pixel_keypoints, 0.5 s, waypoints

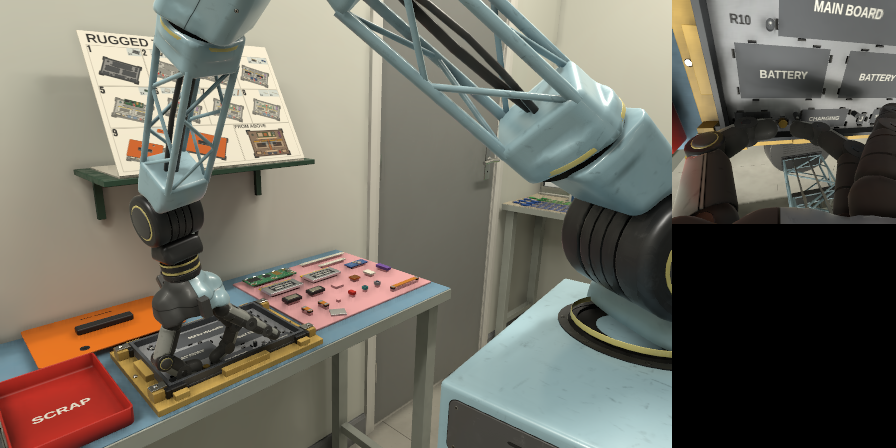R -223 243 786, 12 93 35, 73 -32 60, 14, tips 0 -20 158, 30 123 159, 0 17 160, -30 123 159. Base. Camera 461, 0 -97 -25

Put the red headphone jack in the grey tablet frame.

R353583486362683489377670485t500500500i500502498m500500500r500502498 B500500500
